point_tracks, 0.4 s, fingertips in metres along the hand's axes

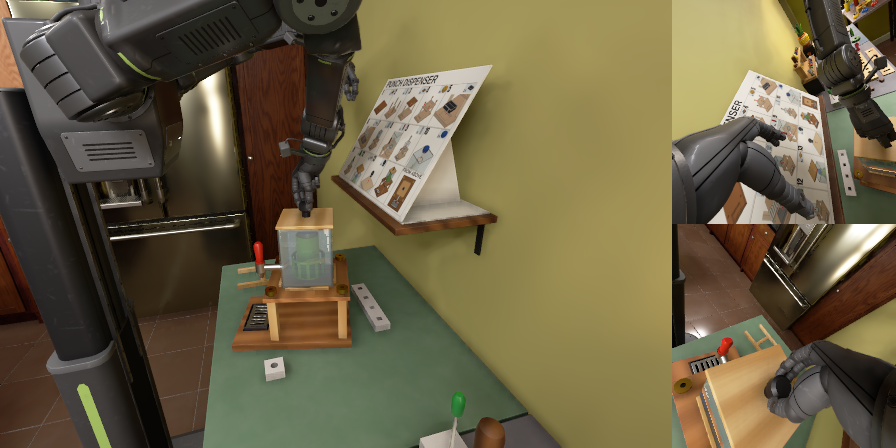R -69 -44 746, 7 96 27, -45 -21 87, 25, tips 12 22 104, 20 58 105, 5 59 104, -8 33 49, -18 33 44. L 2 -315 809, 2 93 36, -73 -23 65, 79, tips 12 7 104, 20 -86 105, 6 -85 105, -8 -33 55, -18 -33 50. Base. Camera 549, -2 -93 -36
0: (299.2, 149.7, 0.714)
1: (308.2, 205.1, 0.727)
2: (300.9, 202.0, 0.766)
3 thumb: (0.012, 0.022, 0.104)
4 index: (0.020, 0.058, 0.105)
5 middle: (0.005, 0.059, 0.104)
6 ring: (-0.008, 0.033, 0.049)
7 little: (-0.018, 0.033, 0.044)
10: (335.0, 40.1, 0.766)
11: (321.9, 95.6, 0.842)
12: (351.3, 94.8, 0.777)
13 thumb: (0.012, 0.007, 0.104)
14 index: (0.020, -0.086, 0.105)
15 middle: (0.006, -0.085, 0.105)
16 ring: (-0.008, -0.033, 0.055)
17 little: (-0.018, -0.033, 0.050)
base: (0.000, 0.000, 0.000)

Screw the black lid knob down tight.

0: (301.8, 149.6, 0.715)
1: (303.4, 204.9, 0.733)
2: (305.4, 202.1, 0.762)
3 thumb: (0.015, 0.043, 0.097)
4 index: (0.018, 0.047, 0.102)
5 middle: (0.005, 0.047, 0.100)
6 ring: (-0.008, 0.034, 0.048)
7 little: (-0.018, 0.034, 0.043)
10: (335.4, 40.4, 0.767)
11: (322.2, 95.8, 0.842)
12: (351.6, 95.1, 0.778)
13 thumb: (0.012, 0.006, 0.105)
14 index: (0.020, -0.085, 0.106)
15 middle: (0.005, -0.085, 0.105)
17 little: (-0.017, -0.033, 0.049)
